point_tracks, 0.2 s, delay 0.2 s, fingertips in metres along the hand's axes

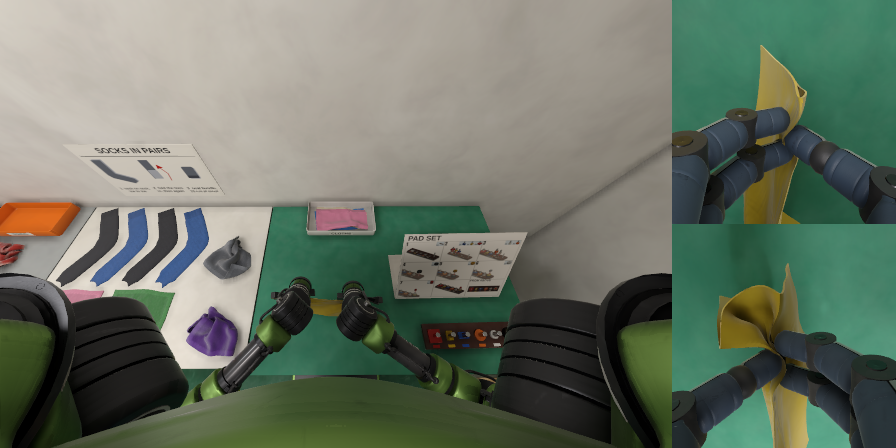R 49 270 751, 0 50 86, -2 86 -50, 0, tips 0 -10 142, 12 3 145, -12 3 144. L -105 259 758, -1 50 87, -1 -87 50, 0, tips 0 9 142, 12 -5 144, -12 -1 145. Base. Head 0 58. Camera 1730, 0 -53 -85
0: (352.0, 295.7, 0.647)
1: (349.5, 300.6, 0.756)
2: (349.6, 306.8, 0.746)
3 thumb: (0.000, -0.010, 0.142)
4 index: (0.012, 0.003, 0.145)
5 middle: (-0.012, 0.003, 0.144)
10: (299.4, 291.4, 0.654)
11: (304.2, 296.6, 0.763)
12: (303.8, 302.7, 0.753)
13 thumb: (0.000, 0.009, 0.142)
14 index: (0.012, -0.005, 0.144)
15 middle: (-0.012, -0.001, 0.145)
base: (0.000, 0.000, 0.000)
head: (0.001, 1.013)

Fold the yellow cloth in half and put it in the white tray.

0: (359.6, 273.1, 0.668)
1: (356.1, 279.3, 0.779)
2: (356.2, 285.1, 0.770)
3 thumb: (0.000, 0.004, 0.136)
4 index: (0.012, -0.012, 0.138)
5 middle: (-0.012, -0.009, 0.138)
10: (307.7, 269.5, 0.674)
11: (311.3, 276.2, 0.785)
12: (311.2, 282.0, 0.776)
13 thumb: (0.000, -0.006, 0.134)
14 index: (0.012, 0.003, 0.140)
15 middle: (-0.012, 0.015, 0.137)
